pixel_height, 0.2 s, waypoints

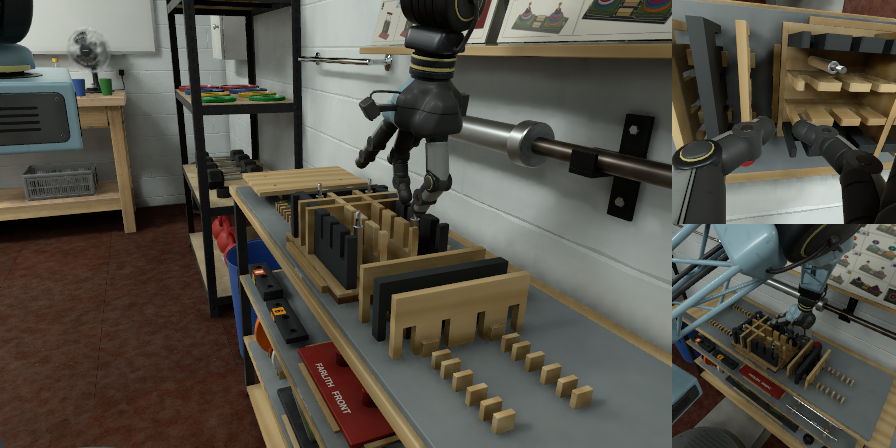R 118 204 719, -6 99 15, -37 -16 92, 17, tips 0 -21 176, 30 123 158, 0 19 178, -30 125 157. Camera 389, 0 33 94, 100 -1 0

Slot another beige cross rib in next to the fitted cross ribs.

R434206185500500500499t500500500i500501499m500500500r500499501
